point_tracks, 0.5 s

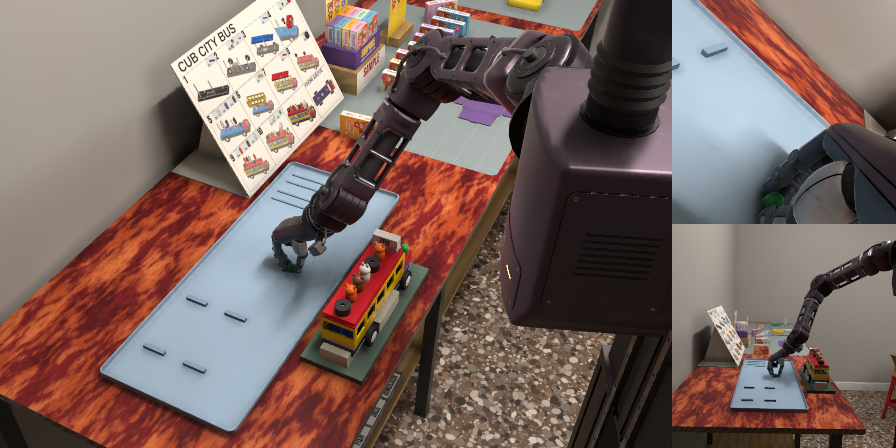R -80 73 1388, -1 75 66, -89 -31 34, 8, tips 12 27 106, 21 48 107, 6 48 106, -8 33 55, -18 33 50. Base. Camera 987, 0 -75 -66
0: (287.8, 212.5, 1.309)
1: (296.9, 266.2, 1.383)
2: (283.3, 261.1, 1.393)
3: (0.012, 0.027, 0.106)
4: (0.021, 0.048, 0.107)
5: (0.006, 0.048, 0.106)
6: (-0.008, 0.033, 0.055)
7: (-0.018, 0.033, 0.050)
base: (0.000, 0.000, 0.000)

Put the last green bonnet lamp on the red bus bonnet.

0: (288.7, 206.7, 1.301)
1: (295.9, 260.3, 1.376)
2: (286.1, 256.8, 1.383)
3: (0.013, 0.037, 0.103)
4: (0.019, 0.043, 0.105)
5: (0.005, 0.046, 0.104)
6: (-0.008, 0.033, 0.052)
7: (-0.018, 0.033, 0.046)
